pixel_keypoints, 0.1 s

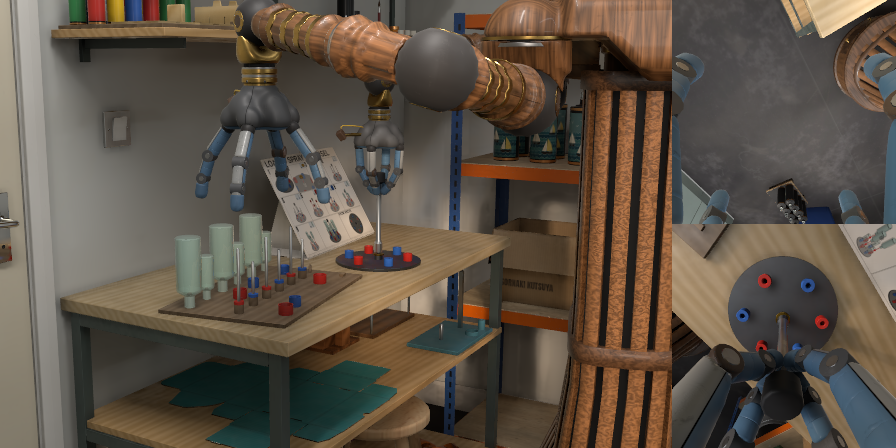R 113 -96 2349, 0 98 19, 39 -17 91, 8, tips 0 -15 178, 13 0 179, 0 13 179, -15 -1 179. L -127 -55 1507, 0 98 18, 27 -18 95, 195, tips 0 110 179, 110 0 179, 0 -110 179, -110 0 179. Base. Camera 1357, 0 -98 -18

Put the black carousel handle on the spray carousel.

R542377500541446501541445499t500499500i501499500m501501500r499500500 L424345500446438500401464500 B500500500
